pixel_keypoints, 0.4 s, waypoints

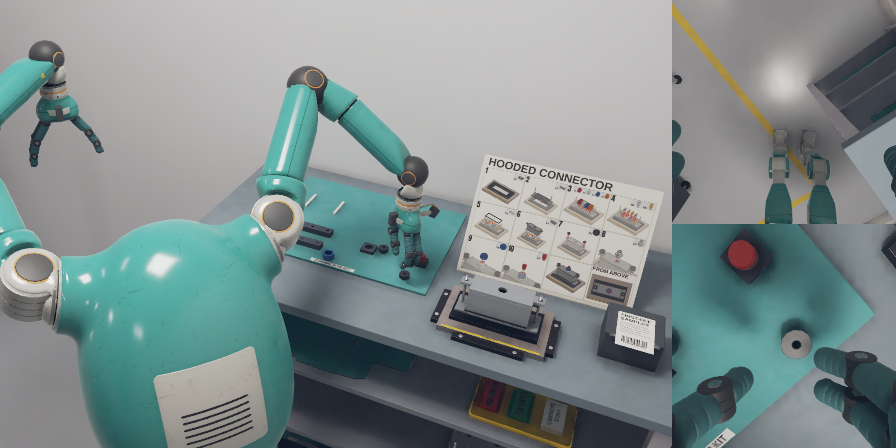R 160 79 1643, -5 84 55, 41 52 -75, 39, tips 0 -29 145, 12 27 146, -12 27 146. L -640 -169 1598, -4 84 55, 89 -22 40, 126, tips 0 75 145, 12 -74 147, -12 -74 147. Base. Camera 1031, 4 -84 -55

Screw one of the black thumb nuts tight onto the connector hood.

R572510513560559514573582511t500500500m500500500 L222323500
